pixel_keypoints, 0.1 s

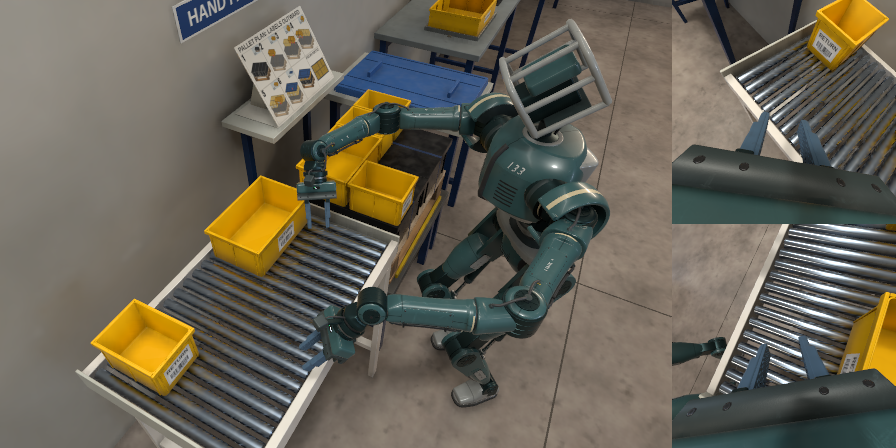R -51 -1 1349, 5 98 18, -100 6 -5, 41. L -64 295 1041, -66 61 43, -19 -69 69, 41. Base. Camera 1923, 1 -70 -71

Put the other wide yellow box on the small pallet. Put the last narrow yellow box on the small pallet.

R474446485490506488469510484 L502670480464694479469732479 B500500500
